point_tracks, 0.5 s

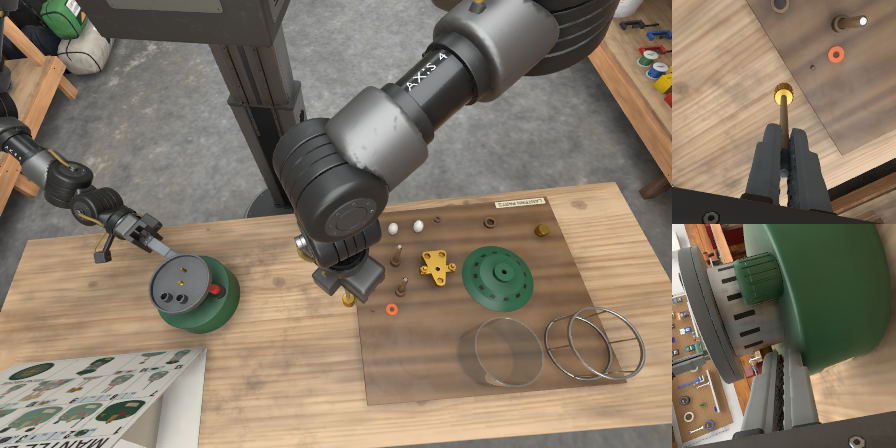R -352 76 715, 83 55 0, -19 29 94, 3. L 16 94 530, 7 45 89, 75 56 -34, 7. Base. Camera 735, -6 -45 -89
0: (130.2, 227.4, 0.715)
1: (174.0, 256.5, 0.704)
2: (176.8, 258.5, 0.726)
10: (340.9, 254.3, 0.423)
11: (351.5, 286.0, 0.525)
12: (338.8, 275.7, 0.535)
base: (0.000, 0.000, 0.000)

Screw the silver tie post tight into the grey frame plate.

0: (130.0, 228.3, 0.717)
1: (173.6, 257.5, 0.705)
2: (176.8, 259.7, 0.730)
10: (219.4, 236.1, 0.403)
11: (253.5, 270.6, 0.507)
12: (244.5, 263.5, 0.513)
base: (0.000, 0.000, 0.001)
